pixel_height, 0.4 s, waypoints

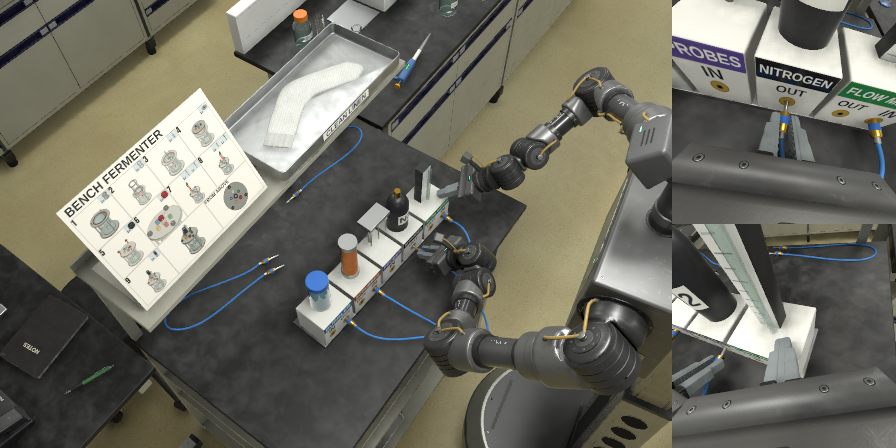R 201 1529 1122, -77 62 16, 20 0 98, 0. L 143 1601 973, -59 63 51, 66 0 75, 13. Base. Camera 1659, -6 83 56, 100 7 0

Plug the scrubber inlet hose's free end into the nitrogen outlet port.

R441196111500500495501 L416247056500500500487 B500500500
